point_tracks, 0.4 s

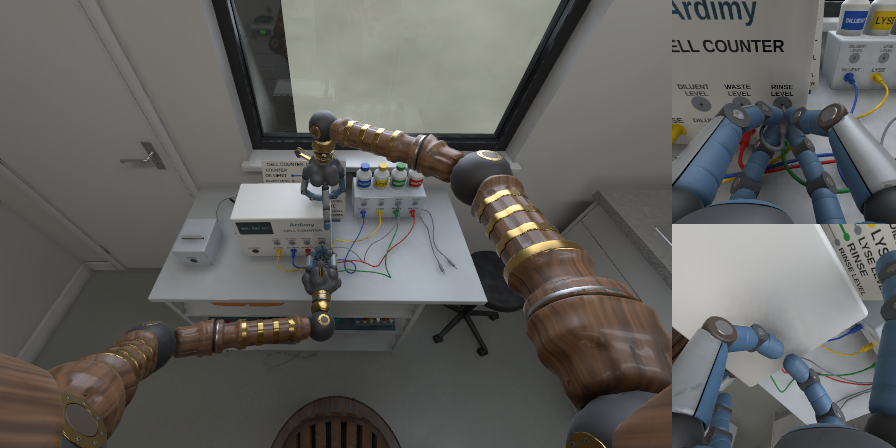R -44 -87 950, -4 63 77, 99 -7 10, 7, tips 0 -14 162, 124 0 173, 0 13 161, -124 0 173. L -50 105 983, -2 -67 74, 71 -53 -46, 7, tips 0 14 179, 15 -1 179, 1 -13 179, -12 0 179. Base. Head 0 50. Camera 1745, 0 -64 -77
0: (322.6, 171.9, 0.857)
1: (318.8, 198.6, 0.949)
2: (326.3, 198.2, 0.952)
3: (0.000, -0.014, 0.162)
4: (0.124, 0.000, 0.173)
5: (0.000, 0.013, 0.161)
6: (-0.124, 0.000, 0.173)
10: (320.9, 278.8, 0.895)
11: (324.0, 249.8, 0.977)
12: (318.9, 253.4, 0.990)
13: (0.000, 0.014, 0.179)
14: (0.015, -0.001, 0.179)
15: (0.001, -0.013, 0.179)
16: (-0.012, 0.000, 0.179)
base: (0.000, 0.000, 0.000)
head: (0.001, 0.874)

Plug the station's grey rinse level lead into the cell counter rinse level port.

0: (322.5, 171.7, 0.856)
1: (317.7, 198.5, 0.947)
2: (327.1, 198.0, 0.950)
3: (0.000, -0.016, 0.163)
4: (0.145, 0.000, 0.158)
5: (0.000, 0.017, 0.163)
6: (-0.145, 0.000, 0.158)
10: (320.7, 278.9, 0.894)
11: (323.2, 250.4, 0.978)
12: (319.4, 253.1, 0.987)
13: (0.000, 0.007, 0.175)
14: (0.005, 0.000, 0.173)
15: (0.000, -0.002, 0.173)
16: (0.000, 0.000, 0.172)
